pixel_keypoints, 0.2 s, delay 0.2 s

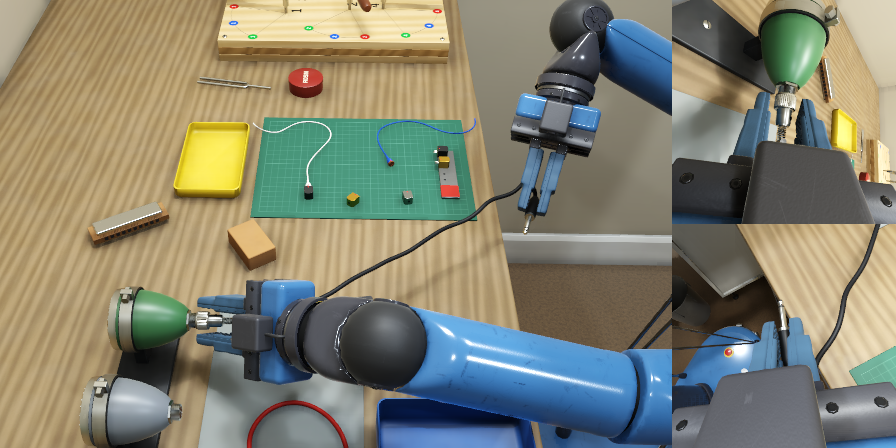R 237 -25 925, -28 96 -6, -93 -25 25, 11. L -127 101 809, -75 -1 66, 2 -100 1, 27. Base. Camera 709, 0 -72 -70

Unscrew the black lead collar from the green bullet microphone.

R721325500703470502687463499 L461574530380620517374668481 B500500500
